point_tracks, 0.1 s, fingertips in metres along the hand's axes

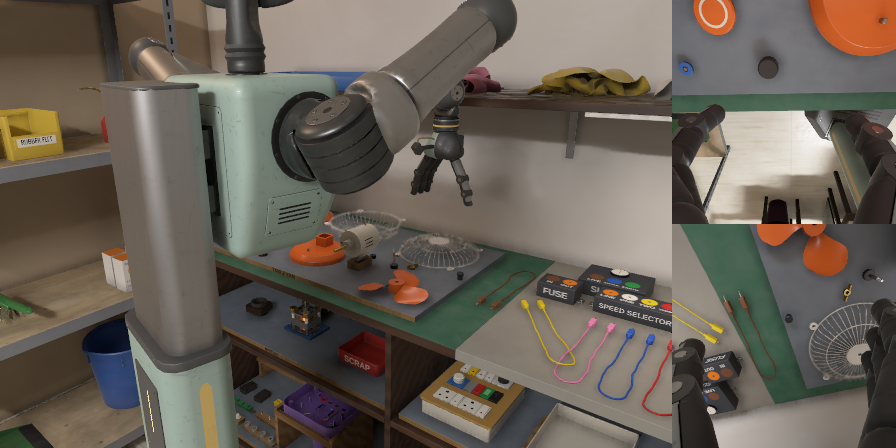R 255 -74 1232, 2 95 31, -59 -24 77, 126, tips 0 -75 145, 23 74 147, 0 74 147, -23 74 147. L -211 -33 1497, 2 95 31, 70 21 -69, 98, tips 0 60 146, 23 -102 129, 0 -55 147, -23 -102 129. Base. Camera 1369, -2 -95 -31
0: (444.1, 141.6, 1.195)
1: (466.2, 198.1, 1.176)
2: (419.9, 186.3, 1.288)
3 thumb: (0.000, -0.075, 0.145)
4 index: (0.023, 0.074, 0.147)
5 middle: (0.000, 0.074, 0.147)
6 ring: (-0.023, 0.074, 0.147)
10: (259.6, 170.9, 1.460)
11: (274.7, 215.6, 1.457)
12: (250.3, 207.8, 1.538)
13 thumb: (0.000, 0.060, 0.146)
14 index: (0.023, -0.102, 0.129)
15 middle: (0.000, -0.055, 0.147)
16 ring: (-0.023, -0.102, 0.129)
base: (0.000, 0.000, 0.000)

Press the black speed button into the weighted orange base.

0: (444.3, 141.6, 1.194)
1: (466.3, 198.2, 1.176)
2: (420.0, 186.3, 1.288)
10: (258.0, 186.3, 1.486)
11: (272.4, 229.4, 1.491)
12: (249.7, 222.4, 1.557)
13 thumb: (0.000, 0.054, 0.145)
15 middle: (0.000, -0.044, 0.147)
